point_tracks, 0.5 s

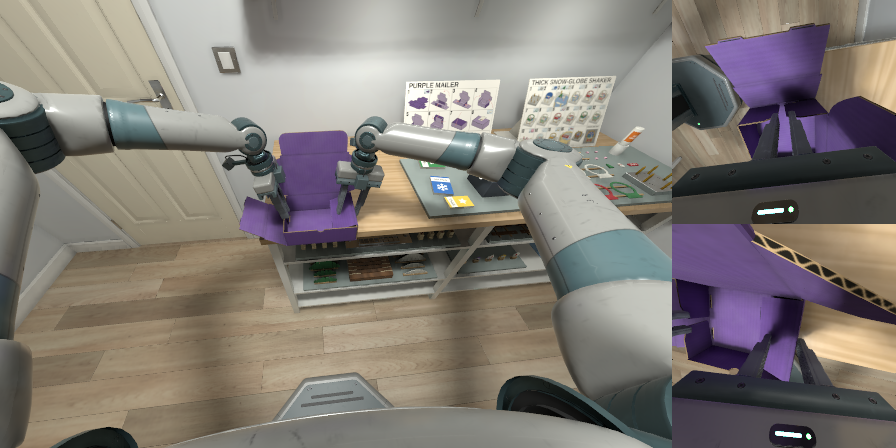R 39 -45 733, -19 67 72, 98 5 21, 48. L -163 -39 715, 16 63 76, -10 -75 65, 18. Base. Head -6 49. Camera 1389, 0 -66 -75
0: (356.3, 179.7, 0.647)
1: (336.7, 208.6, 0.726)
2: (356.8, 210.0, 0.740)
10: (269.3, 181.8, 0.624)
11: (284.1, 206.6, 0.727)
12: (283.5, 215.1, 0.703)
base: (0.000, 0.000, 0.000)
head: (-0.098, 0.851)

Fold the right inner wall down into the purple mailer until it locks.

0: (353.6, 189.1, 0.674)
1: (347.3, 216.7, 0.763)
2: (355.5, 216.1, 0.765)
10: (270.0, 184.5, 0.632)
11: (284.3, 208.7, 0.735)
12: (283.7, 217.7, 0.709)
base: (0.000, 0.000, 0.001)
head: (-0.095, 0.850)
